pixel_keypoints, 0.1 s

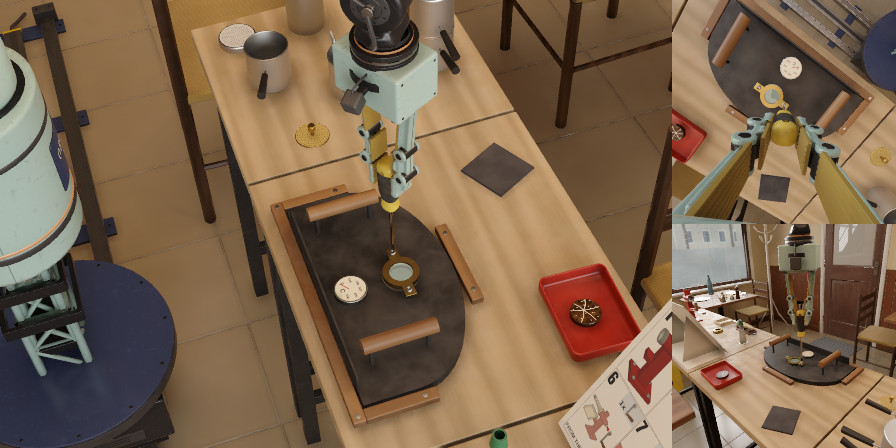R 78 -75 1616, 7 64 77, -71 -51 48, 31. Camera 1411, -6 -64 -76

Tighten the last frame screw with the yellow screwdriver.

R550334500565428504540417496
